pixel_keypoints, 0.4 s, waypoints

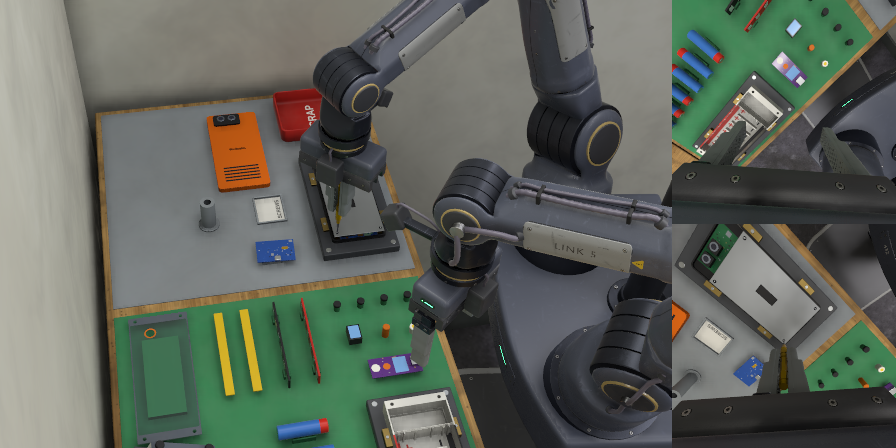R 5 -29 1343, -4 67 74, 86 40 -31, 7. L 130 126 1122, -4 67 74, 64 -55 53, 88. Base. Camera 1069, 4 -67 -74

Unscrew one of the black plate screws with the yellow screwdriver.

R506380502494474497510469507 L621561500 B500500500
